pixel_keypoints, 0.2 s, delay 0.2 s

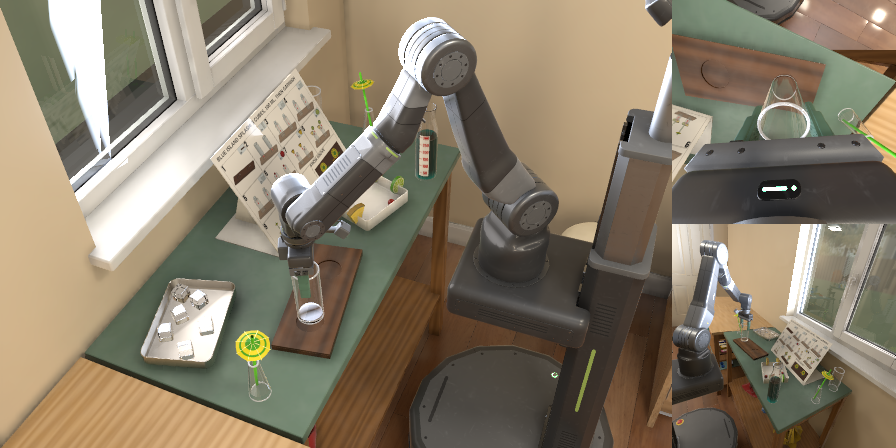R -63 117 1478, 6 73 68, 2 68 -74, 58. Base. Camera 1220, -6 -74 -67

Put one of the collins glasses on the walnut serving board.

R463523502469566500469604503 B500500500
